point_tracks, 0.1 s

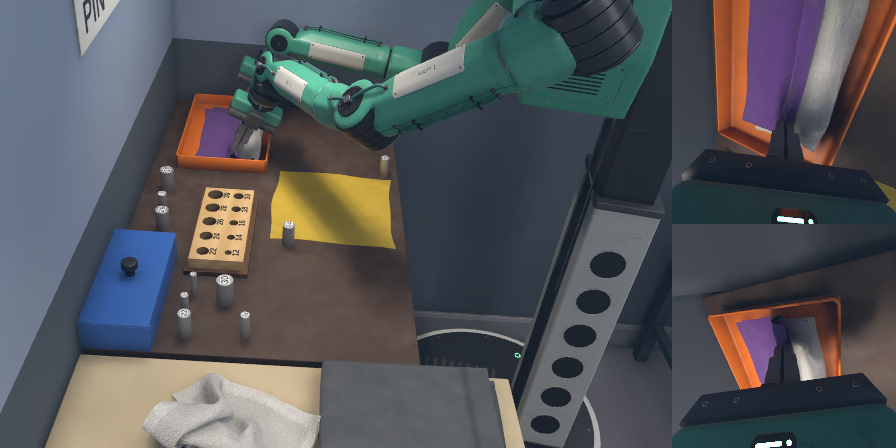R -224 -284 1795, -48 70 52, 88 39 29, 2. L -223 -180 1655, -48 70 53, 88 38 29, 2. Base. Camera 899, 8 -80 -60
0: (265.2, 67.9, 1.733)
1: (240.0, 105.7, 1.792)
2: (248.1, 109.6, 1.798)
10: (259.1, 102.3, 1.592)
11: (241.1, 145.9, 1.659)
12: (232.2, 141.9, 1.652)
base: (0.000, 0.000, 0.000)

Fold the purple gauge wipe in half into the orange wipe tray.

0: (264.9, 67.7, 1.733)
1: (236.0, 103.7, 1.789)
2: (251.5, 111.1, 1.801)
10: (259.2, 102.2, 1.591)
11: (245.2, 147.6, 1.661)
12: (228.2, 140.0, 1.648)
